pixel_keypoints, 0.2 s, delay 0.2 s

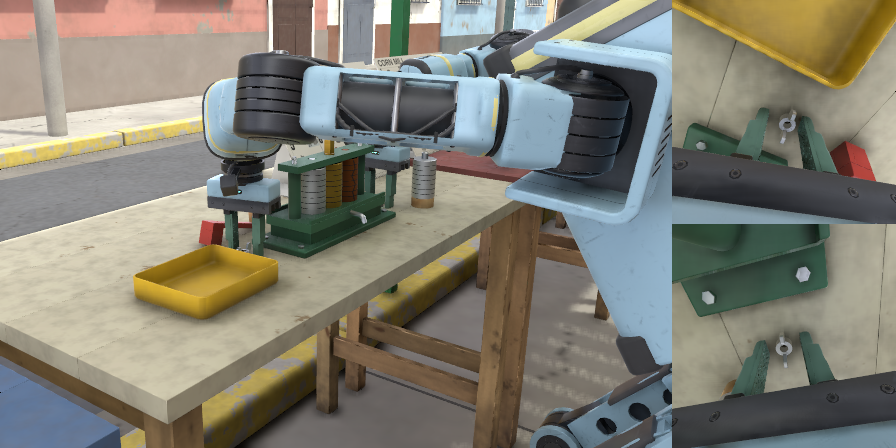R 93 -50 1441, -1 95 30, -82 -18 54, 36. L -150 43 1138, 0 95 30, -94 -11 33, 34. Base. Camera 1201, 1 -95 -30

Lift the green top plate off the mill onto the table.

R543354492559444486525434497 L405437501392537502423544501 B500500500
